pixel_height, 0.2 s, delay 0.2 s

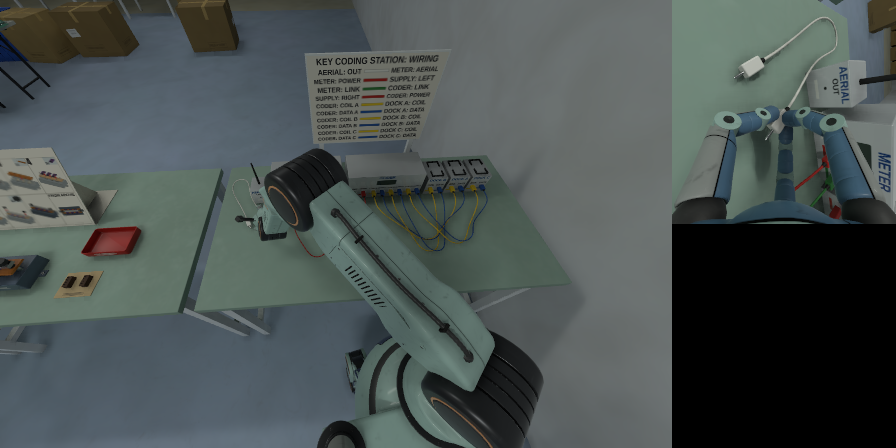R -287 723 518, -40 66 64, 57 -37 74, 8, tips 0 -15 145, 5 3 141, -12 10 145. Base. Head -11 56. Camera 767, 0 83 55, 100 0 0

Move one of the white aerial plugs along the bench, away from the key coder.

R284221071499484500492t500513493i495497497m513483489 B500500500
